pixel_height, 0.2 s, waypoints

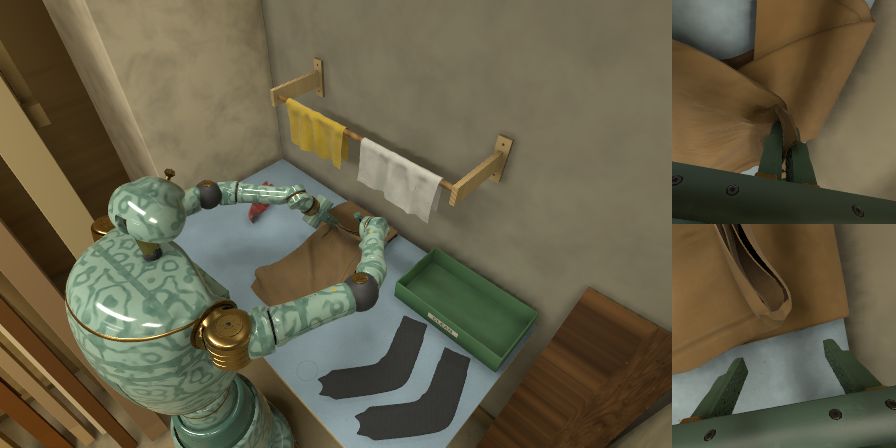R 112 1049 948, 9 87 48, 65 -41 64, 85. L -32 1051 1067, 59 78 19, 58 -58 57, 6. Base. Camera 1158, -2 70 71, 100 2 0

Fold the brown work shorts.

R373244097500501501500 L333222108500500500498 B500500500
